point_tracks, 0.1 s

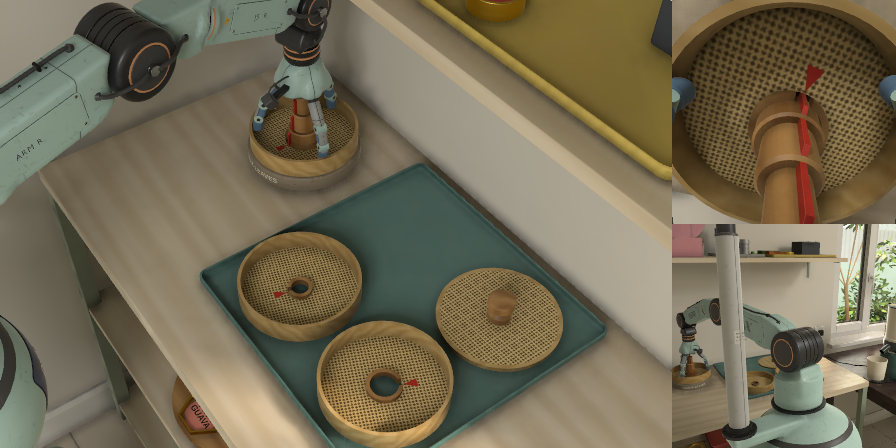R -54 -169 1608, 0 69 72, -43 -65 62, 142, tips 0 -76 147, 69 40 146, -70 40 146. Base. Camera 1122, 0 -68 -73
0: (301.6, 69.7, 1.521)
1: (323.1, 154.0, 1.557)
2: (285.3, 99.0, 1.659)
3: (0.000, -0.076, 0.147)
4: (0.069, 0.040, 0.146)
5: (-0.070, 0.040, 0.146)
base: (0.000, 0.000, 0.000)

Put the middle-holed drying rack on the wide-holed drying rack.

0: (301.2, 57.8, 1.504)
1: (320.5, 140.5, 1.545)
2: (287.0, 90.9, 1.636)
3: (0.000, -0.074, 0.147)
4: (0.065, 0.037, 0.146)
5: (-0.066, 0.038, 0.146)
